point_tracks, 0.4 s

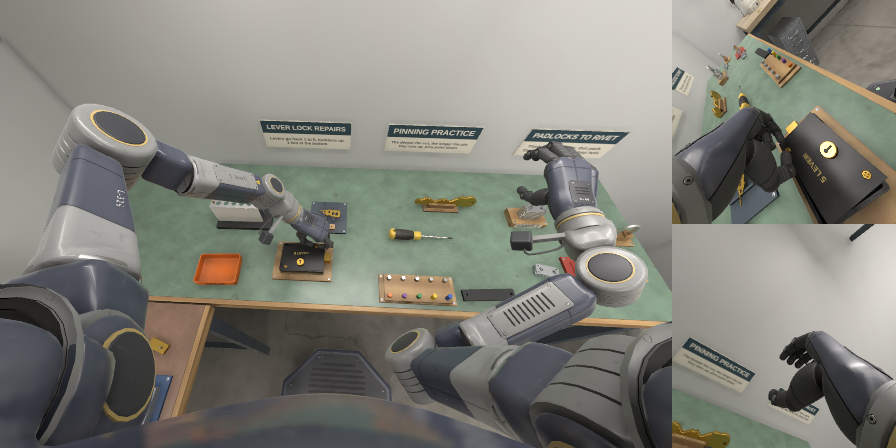R 382 -100 514, 8 -31 95, 7 -95 -31, 50, tips 15 14 124, 21 79 126, 4 79 125, -12 80 122, -28 82 109. L -59 66 771, 0 53 85, -98 -19 11, 6, tips 18 -32 106, 18 -62 108, 6 -44 74, -10 -40 66, -21 -39 60. Base. Head 3 58. Camera 738, 0 -53 -85
0: (574.7, 182.5, 0.400)
1: (521.5, 190.3, 0.525)
2: (532.1, 154.8, 0.503)
3: (0.015, 0.014, 0.124)
4: (0.021, 0.079, 0.126)
5: (0.004, 0.079, 0.125)
6: (-0.012, 0.080, 0.122)
7: (-0.028, 0.082, 0.109)
10: (312.3, 224.1, 0.669)
11: (311.1, 244.3, 0.772)
12: (319.4, 246.0, 0.769)
13: (0.018, -0.032, 0.106)
14: (0.018, -0.062, 0.108)
15: (0.006, -0.044, 0.074)
16: (-0.010, -0.040, 0.066)
17: (-0.021, -0.039, 0.060)
base: (0.000, 0.000, 0.000)
head: (0.054, 1.012)

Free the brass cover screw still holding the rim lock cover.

0: (574.9, 182.4, 0.400)
1: (521.7, 190.2, 0.525)
2: (532.3, 154.6, 0.503)
4: (0.021, 0.080, 0.126)
7: (-0.027, 0.082, 0.109)
10: (312.6, 226.2, 0.680)
11: (311.6, 245.8, 0.784)
12: (319.9, 247.5, 0.781)
13: (0.018, -0.031, 0.107)
